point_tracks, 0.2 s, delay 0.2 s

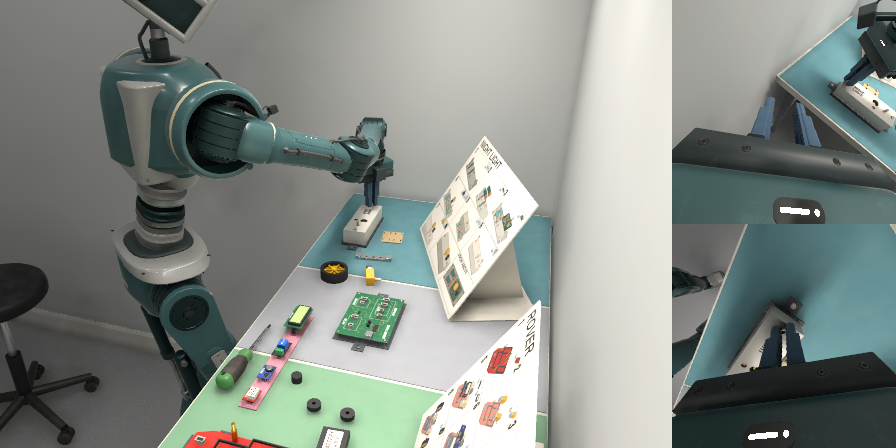R 99 -63 1636, 1 89 45, 86 -23 45, 8. L -113 -196 1723, 81 42 42, 24 42 -87, 27. Base. Camera 732, -1 -89 -45
0: (371.4, 160.0, 1.582)
1: (366.2, 201.5, 1.630)
2: (374.5, 199.4, 1.642)
10: (261.5, 136.8, 1.673)
11: (298.0, 159.0, 1.703)
12: (295.1, 153.8, 1.744)
base: (0.000, 0.000, 0.000)

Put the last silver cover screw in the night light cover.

0: (371.9, 160.3, 1.582)
1: (367.4, 200.2, 1.640)
2: (374.2, 201.3, 1.634)
10: (261.7, 136.7, 1.673)
11: (298.2, 158.9, 1.703)
12: (295.3, 153.7, 1.744)
